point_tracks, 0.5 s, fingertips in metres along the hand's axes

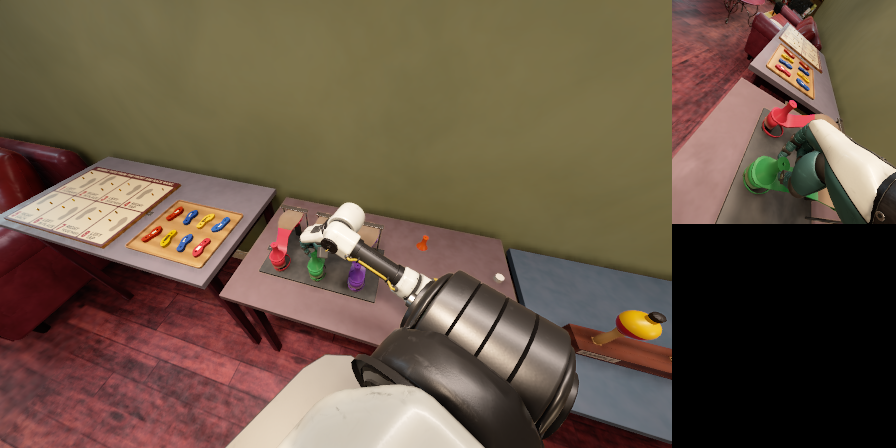R -71 101 743, 0 69 72, -90 -32 30, 3, tips 6 35 123, 17 60 125, 7 45 63, -10 43 56, -22 42 51. Base. Head -44 46. Camera 758, 0 -69 -73
0: (310.2, 229.5, 0.656)
1: (316.0, 255.6, 0.739)
2: (309.9, 253.1, 0.746)
3 thumb: (0.006, 0.035, 0.123)
4 index: (0.017, 0.060, 0.125)
5 middle: (0.007, 0.045, 0.063)
6 ring: (-0.010, 0.043, 0.056)
7 little: (-0.022, 0.042, 0.051)
base: (0.000, 0.000, 0.000)
head: (-0.767, 0.808)

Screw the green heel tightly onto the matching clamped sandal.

0: (309.5, 229.0, 0.655)
1: (315.1, 255.5, 0.737)
2: (310.3, 252.6, 0.746)
3 thumb: (0.028, 0.076, 0.099)
4 index: (0.025, 0.019, 0.100)
6 ring: (-0.010, 0.042, 0.056)
head: (-0.765, 0.808)
